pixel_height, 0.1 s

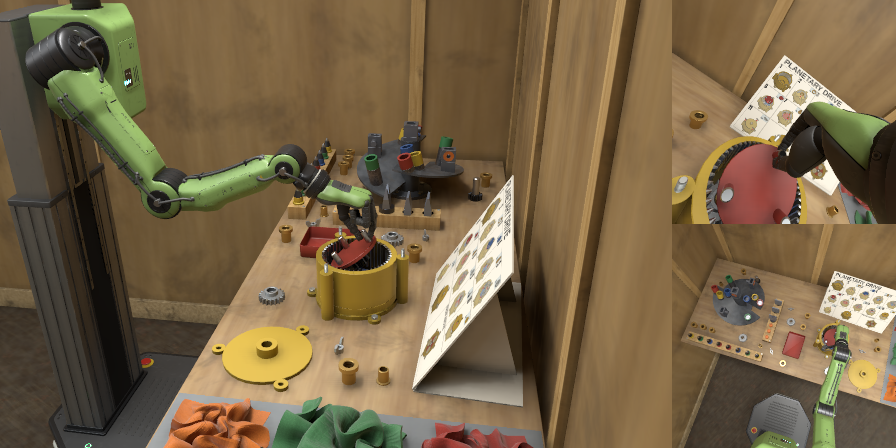R 49 620 1232, 28 96 -5, 94 -29 -17, 3, tips 16 32 124, 17 56 125, 7 45 63, -10 43 55. Base. Camera 782, -1 44 90, 100 2 0

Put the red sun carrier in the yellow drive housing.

R364232161501500507497t505535483i505472485m500500500r500500500 B500500500
